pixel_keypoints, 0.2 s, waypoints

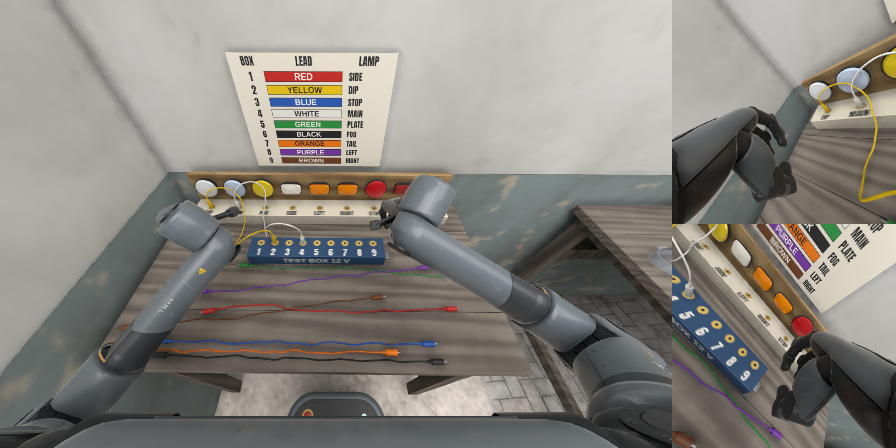R 147 22 594, 12 68 72, -13 -71 69, 10, tips 17 28 107, 26 65 109, 6 44 75, -13 40 66. L -379 22 590, -27 51 82, 71 67 -19, 11, tips 17 -27 107, 26 -66 109, 6 -44 75, -13 -40 67. Base. Head 0 49. Camera 630, 0 -66 -75

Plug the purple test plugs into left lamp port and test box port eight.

R562474518569525518566512516t500500500i500501499m500500500r500500499 L349487513356534492351520496t500500500i500500500m500500500r500499500 B500500500 E501500
